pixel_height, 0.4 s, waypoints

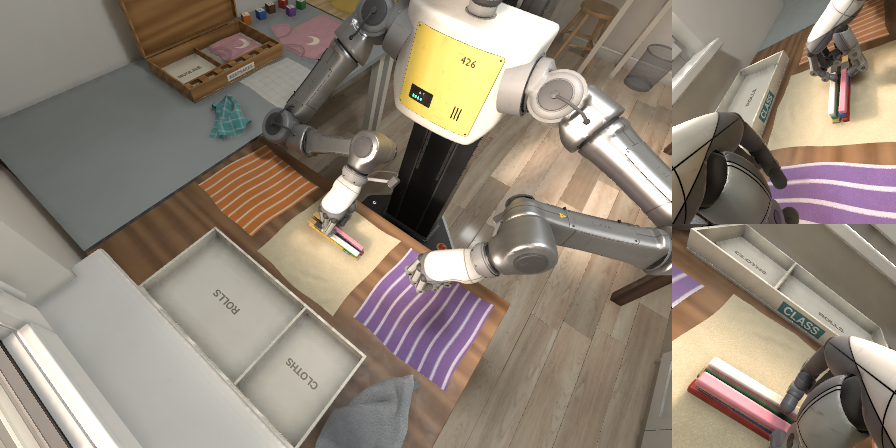R 50 740 485, 0 100 0, -68 0 -73, 8, tips 17 33 122, 19 68 123, 7 47 76, -11 44 67. L 238 661 301, 0 100 0, 100 0 -8, 9, tips 17 -32 123, 18 -69 124, 7 -47 80, -11 -44 71. Base. Camera 774, 5 83 56, 100 -6 0

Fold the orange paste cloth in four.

R333221059500500500501t500500500i500500500m500500504r500500503 L425281113500500500499t500499500i500500500m500500500r500500499 B500500500
